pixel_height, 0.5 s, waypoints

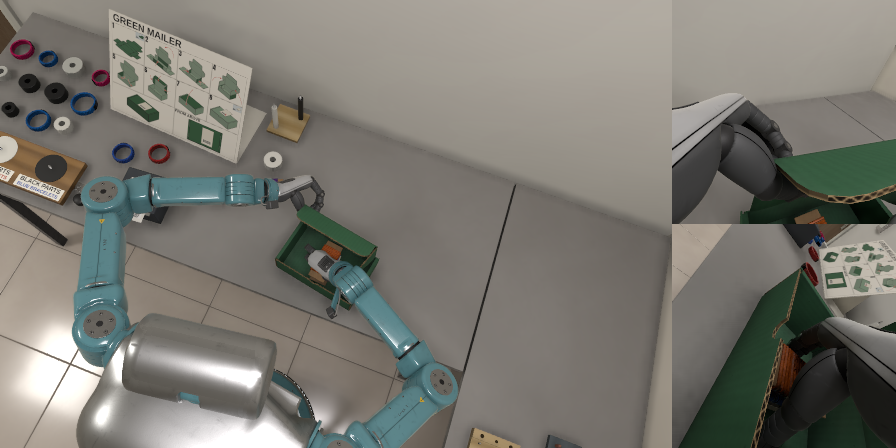R 42 1366 405, 12 98 18, -74 -4 68, 96, tips 15 -16 121, 21 101 125, 4 106 126. L 34 1209 511, 67 62 -41, -52 0 -85, 5, tips 14 -13 126, 19 -31 105, 4 -34 99. Base. Camera 1381, 5 93 36, 100 -5 0

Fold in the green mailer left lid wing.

R324270000500502501493t506508502i500489502m500500500 L322208173499500500495t507490499i501492503m501495508 B500499500
